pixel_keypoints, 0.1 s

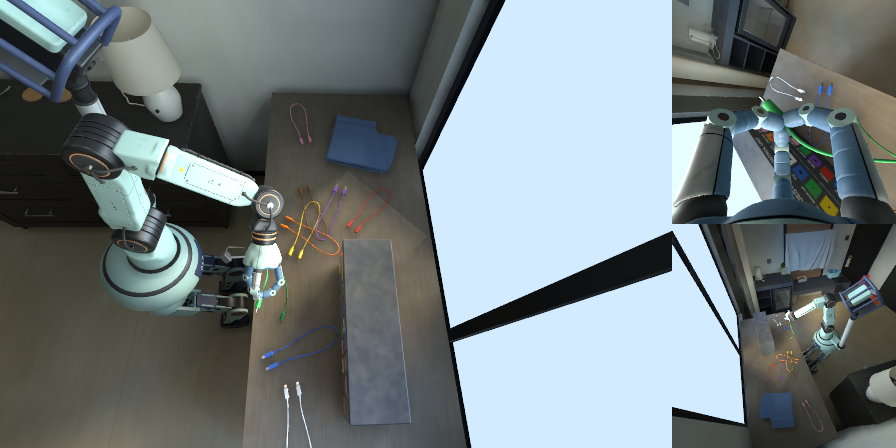R -196 189 842, -11 97 23, 7 -22 97, 1, tips 0 -8 129, 8 2 133, -9 2 133. Base. Camera 1208, 5 -45 -89

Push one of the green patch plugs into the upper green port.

R419528437420602432421599425t500504497i486494488m515494489
